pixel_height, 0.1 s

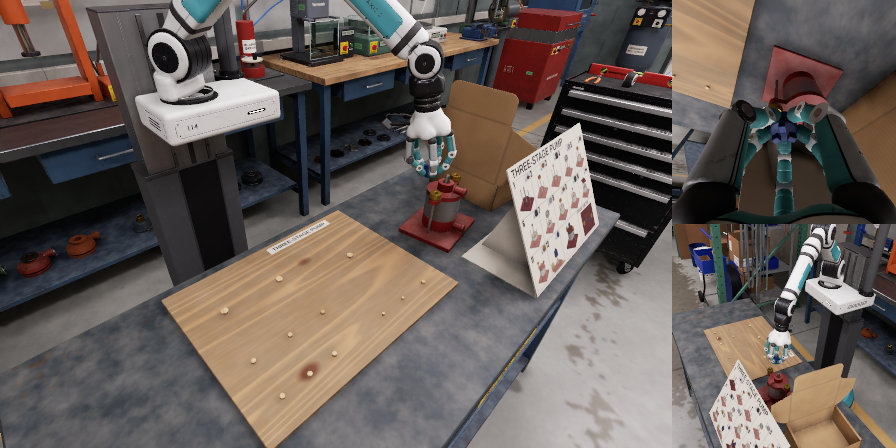R 239 409 805, 19 98 -5, 95 -17 27, 25, tips 0 -21 146, 19 -6 146, 12 17 146, -12 17 147, -20 -6 146. Base. Camera 609, 1 59 81, 100 -1 0

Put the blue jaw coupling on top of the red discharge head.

R442163205503492513485t500520489i471511480m484479483r519475480l529510480 B500500500
